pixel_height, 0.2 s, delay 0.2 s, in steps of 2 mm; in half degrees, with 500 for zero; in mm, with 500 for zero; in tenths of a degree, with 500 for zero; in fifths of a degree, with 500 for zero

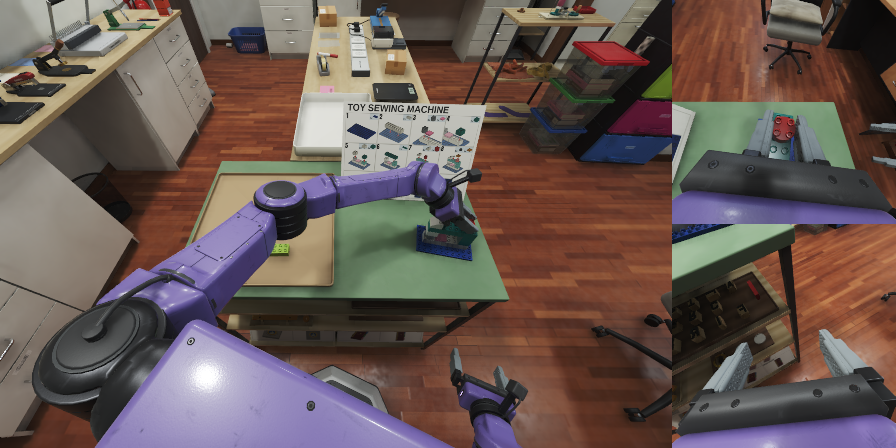R 351 714 88, 32 57 75, 92 0 -39, 94. L 361 543 400, 77 62 -17, -21 0 -98, 30. Base. Head 23 54. Camera 1433, 0 81 59, 100 0 0

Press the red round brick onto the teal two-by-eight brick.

R475363360 L468224440500500500470 B500500500
